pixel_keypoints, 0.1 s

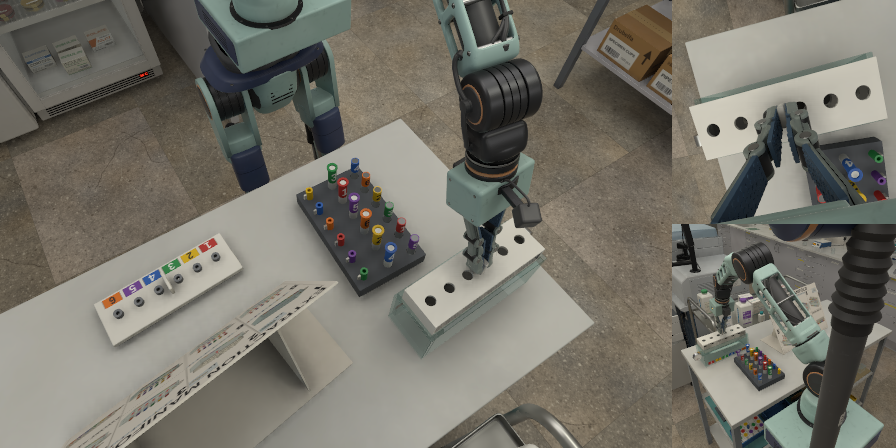R 220 51 708, 15 68 71, -83 48 -29, 7. Base. Camera 792, 0 -51 -86

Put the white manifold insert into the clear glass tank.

R640488555639561547630570550 B500500500
